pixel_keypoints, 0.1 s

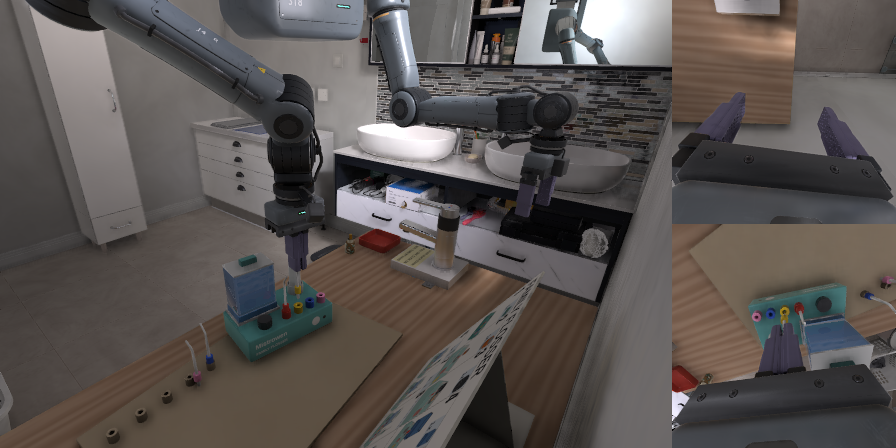R -71 70 691, 0 91 41, -79 25 -56, 3. L 450 -44 851, 0 91 41, 76 -26 60, 94. Base. Camera 1320, 0 -91 -41

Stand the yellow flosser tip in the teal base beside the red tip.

R458471504465558502457562506 L707392500
